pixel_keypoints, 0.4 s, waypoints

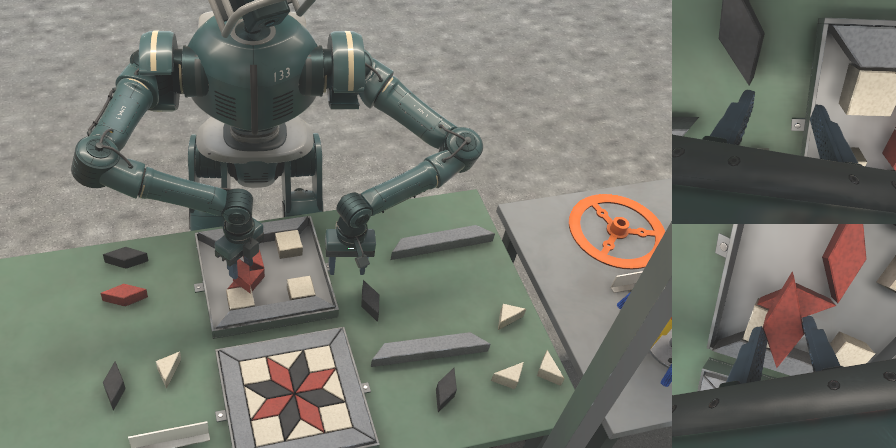R -219 99 1855, -6 65 76, 63 -57 53, 40. L 27 106 1903, -6 65 76, -100 0 -8, 60. Base. Camera 1584, 6 -65 -76

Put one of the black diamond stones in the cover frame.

R436515504430574505441554503 L536540489514586491548589488
